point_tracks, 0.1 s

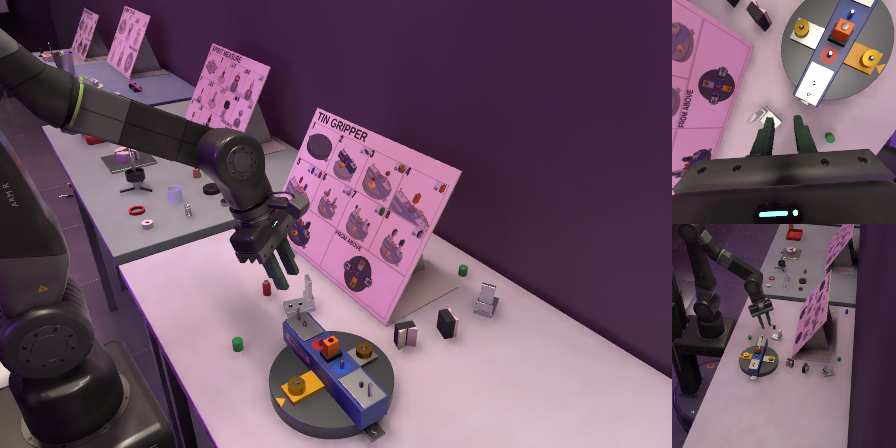R -82 85 817, 29 80 53, -40 60 -69, 26. Base. Camera 613, 0 -86 -51
0: (257.8, 215.8, 0.754)
1: (291.6, 265.1, 0.833)
2: (278.6, 283.9, 0.801)
base: (0.000, 0.000, 0.000)

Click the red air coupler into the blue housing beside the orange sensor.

0: (244.5, 210.4, 0.787)
1: (278.9, 256.9, 0.868)
2: (269.7, 275.0, 0.834)
